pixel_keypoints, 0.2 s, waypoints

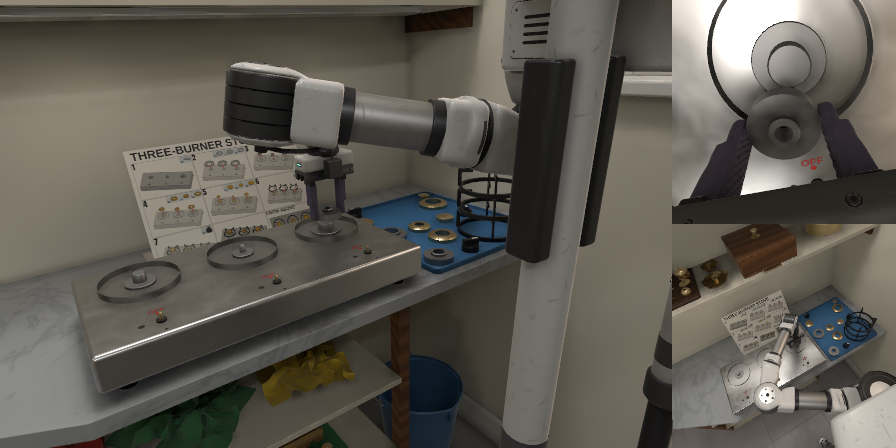R -18 -29 965, 6 94 35, 84 -24 48, 52. Base. Camera 1269, -6 -94 -35

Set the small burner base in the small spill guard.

R458398478451490481477479477 B500500500
